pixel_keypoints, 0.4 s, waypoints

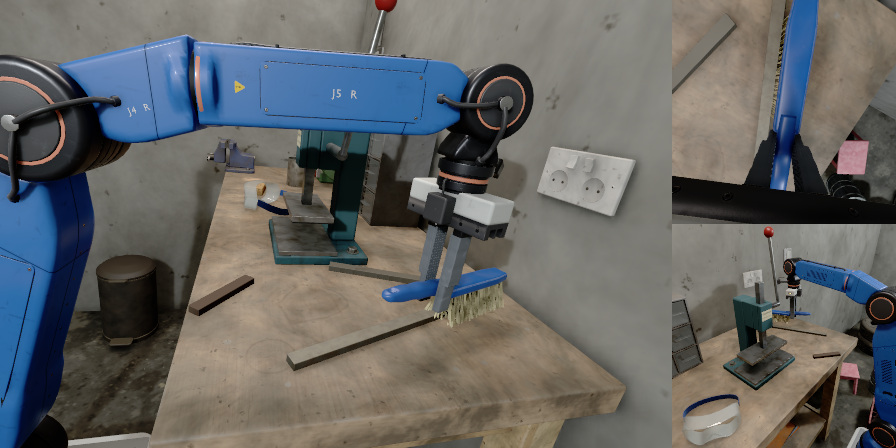R 144 109 506, -13 94 31, 55 33 -76, 22. Camera 321, 13 -94 -32

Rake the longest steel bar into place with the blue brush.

R658508524631614503644622541
